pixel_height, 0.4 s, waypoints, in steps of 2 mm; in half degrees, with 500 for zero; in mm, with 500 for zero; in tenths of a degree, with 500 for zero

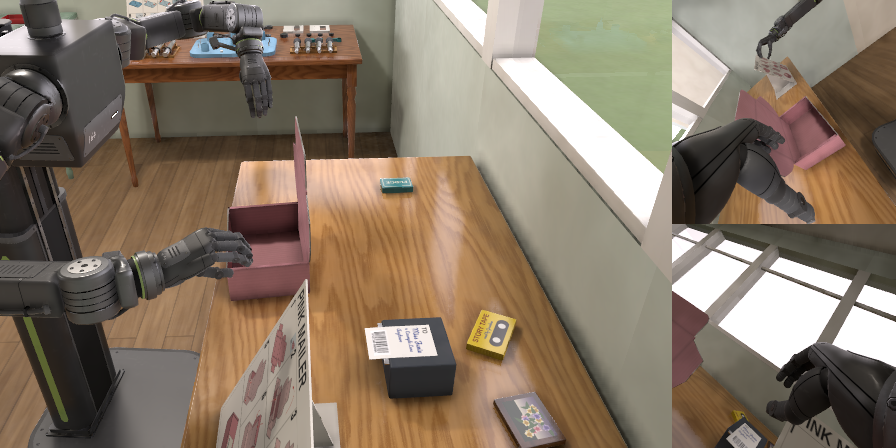R -154 507 710, 64 63 44, 60 -76 24, 26, tips 12 20 105, 18 58 106, 3 59 105, -10 59 102, -23 61 92. L -202 505 1334, 0 100 0, -27 0 96, 80, tips 13 7 104, 17 -85 105, 3 -86 105, -10 -86 102, -24 -85 87. Base. Camera 1567, 0 53 85, 100 1 0

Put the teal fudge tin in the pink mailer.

R234260530500500500501t500500500m500500500l500500500 L252105531t500500500i500500500m501500500r500499500l500500500 B589575450
